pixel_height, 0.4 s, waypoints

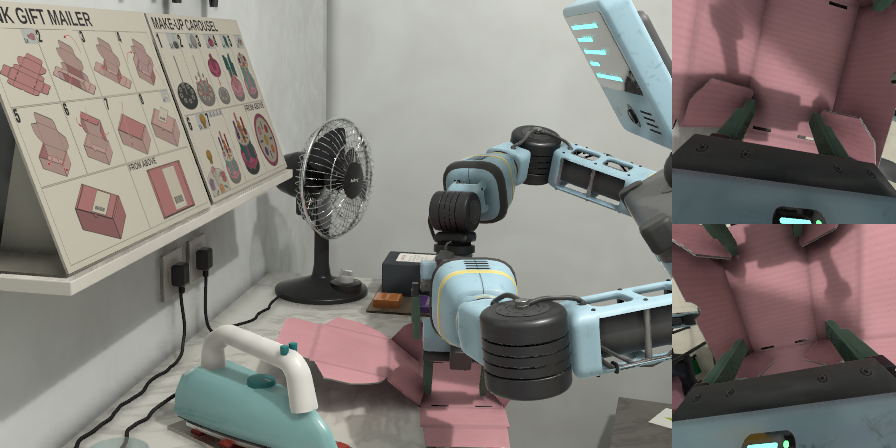R 204 486 1477, -1 99 -14, -100 0 7, 110. L 195 530 1347, 2 91 41, 100 0 -6, 76. Base. Camera 558, 0 20 98, 100 -1 0

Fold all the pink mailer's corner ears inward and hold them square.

R449307105508500499500 L455385027500500500501 B500500500
